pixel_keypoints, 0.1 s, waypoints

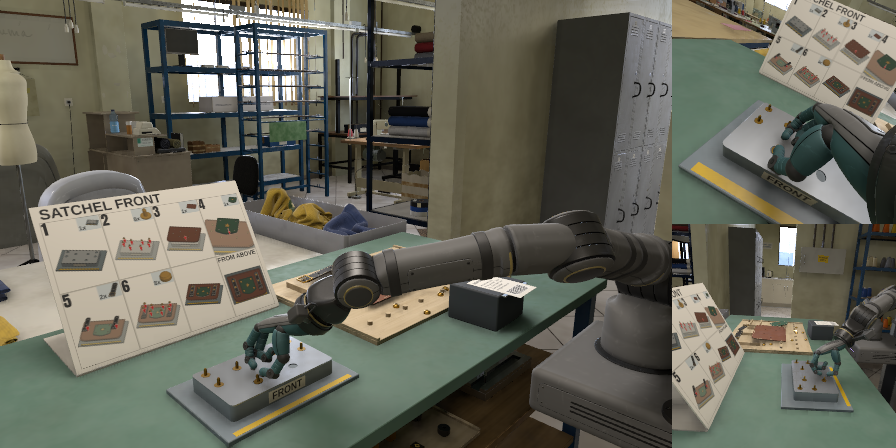R -118 226 775, -34 94 -3, -69 -23 69, 5, tips 15 27 90, 15 52 91, 5 37 61. Base. Camera 450, -1 -97 -24

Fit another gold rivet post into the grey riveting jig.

R459595512437713510426701514t500500500i500500500m500500502 B500500500
